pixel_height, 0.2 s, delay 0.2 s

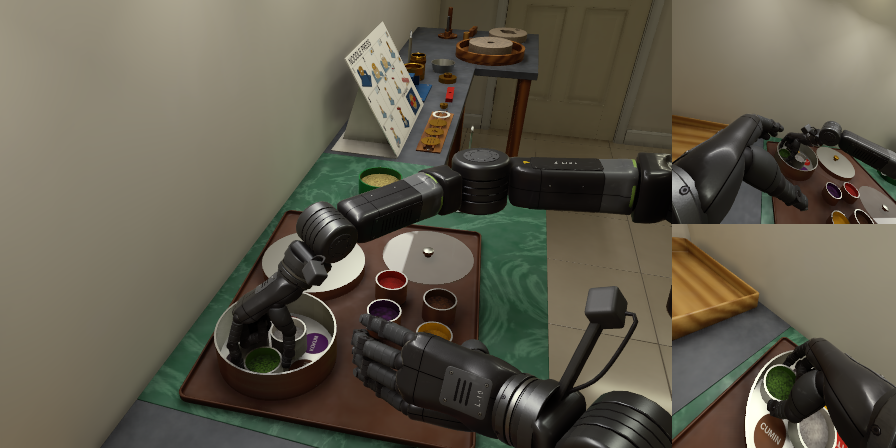R -119 628 590, 2 95 -31, -100 0 -5, 35, tips 15 12 124, 15 79 125, 6 45 63, -10 43 56, -22 42 51. L 84 416 422, -9 50 86, 97 24 -4, 96, tips 15 12 123, 21 -106 124, 4 -106 125, -13 -107 122, -28 -104 102. Camera 676, -1 54 84, 100 1 0

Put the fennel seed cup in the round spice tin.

R261357055500500500503t500497500i500503500m500500500r500500500l500500500 L419337260500500500500
